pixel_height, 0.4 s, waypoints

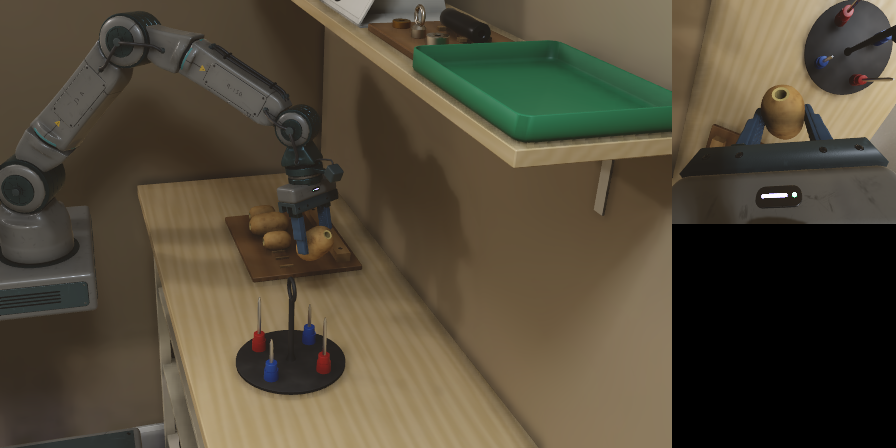R -14 723 1447, 16 97 -15, -69 0 -72, 52. Camera 875, 2 43 90, 100 -4 0

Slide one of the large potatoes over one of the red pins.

R325248171475541483495
